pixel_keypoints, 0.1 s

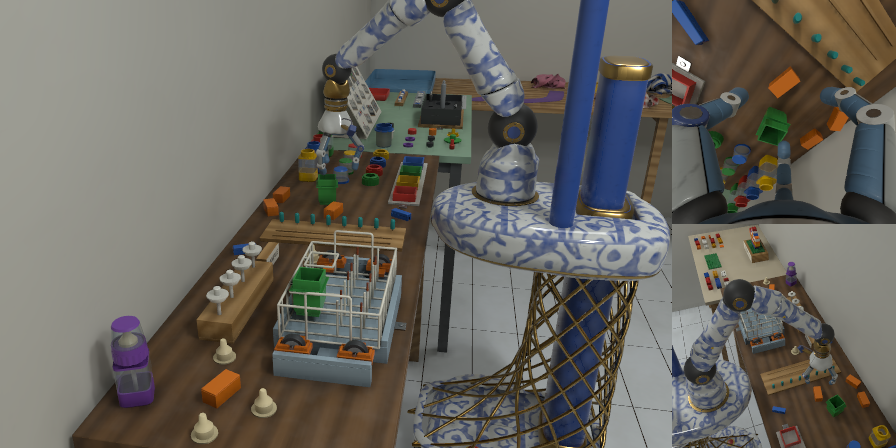R -3 -159 1671, -2 92 40, -100 -5 5, 90, tips 0 -52 146, 46 27 146, -46 26 146. Base. Camera 686, -1 -91 -41

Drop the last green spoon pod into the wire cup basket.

R493344537512408538473408535t500500500i500500500m500500500 B500500500
